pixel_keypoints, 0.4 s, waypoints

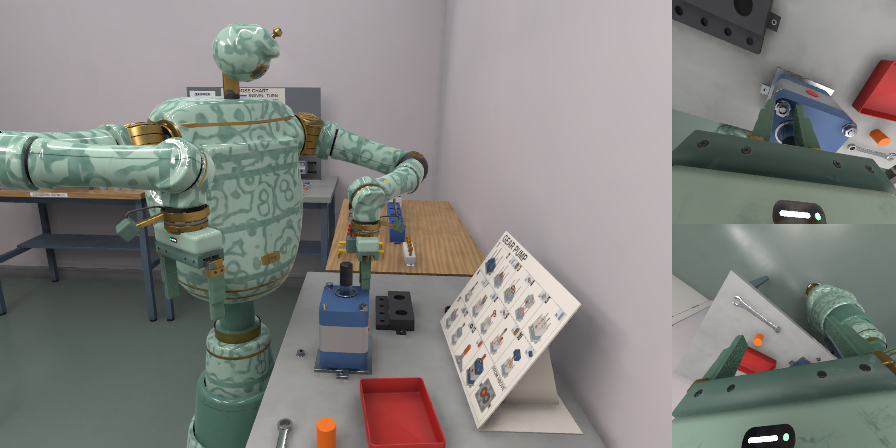R -224 120 750, 0 96 28, -77 -18 61, 110. L 69 138 1143, -1 96 28, 7 28 -96, 26. Base. Camera 621, 0 -96 -28

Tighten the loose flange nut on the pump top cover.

R351504500 L529513501528587512527582490 B500500500
